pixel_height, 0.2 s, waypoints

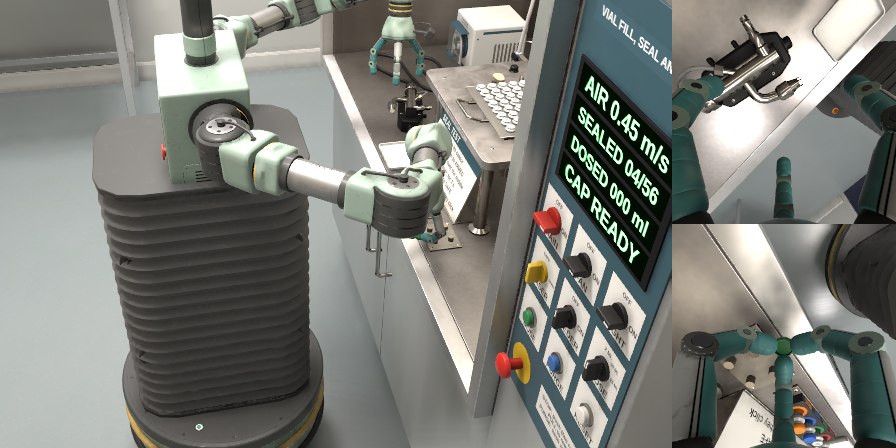R 195 1067 1308, 0 100 0, -67 0 74, 14, tips 0 -16 132, 13 7 132, -12 7 132. L 169 948 1834, -2 97 -24, -7 -24 -97, 121, tips 0 68 147, 59 -34 147, -59 -34 147. Base. Camera 1093, 1 62 78, 100 -1 0

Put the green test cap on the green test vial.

R421228048500505500486t500502498i496498497m504498497 L395073146t500500499i500501500m500500500 B500500500
